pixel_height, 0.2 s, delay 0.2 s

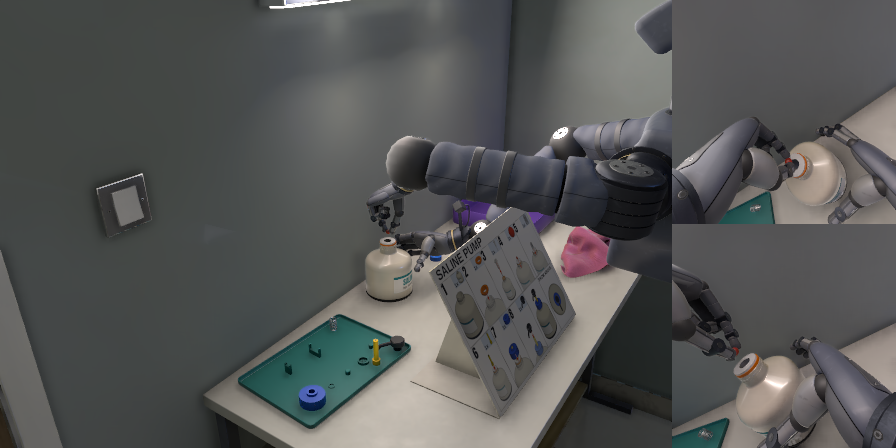R 123 689 1350, -83 39 -41, -44 0 90, 96, tips 15 -30 113, 21 123 113, 4 123 114, -13 124 110, -29 119 91. L 97 596 1337, 1 100 0, 78 -1 -63, 0, tips 15 -36 124, 16 -58 125, 6 -45 65, -10 -42 58, -22 -41 52. Base. Camera 775, -2 40 92, 100 6 0

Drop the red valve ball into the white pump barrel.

R398257086t500500500i500500500m500500500r500501499l500501498 L387232167t500495499i501505498m500500500r500500500l501500500 B500500500
